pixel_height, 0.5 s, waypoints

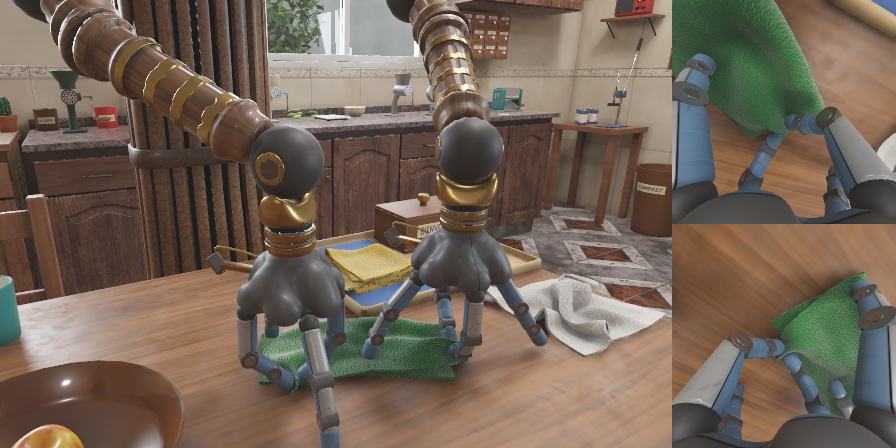R -52 373 516, 1 100 2, 92 -2 39, 4, tips 0 -13 174, 119 0 175, 0 10 172, -116 0 177. L 169 372 586, 1 100 0, -10 0 99, 6, tips 0 14 174, 122 0 174, 0 -11 172, -129 0 171. Base. Camera 389, 0 30 95, 100 0 0

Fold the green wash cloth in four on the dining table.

R296374019499500500497t500504499i496500502m500494498r501500500 L454344019500500498494t500495498i494500502m500505497r500500499 B500500500
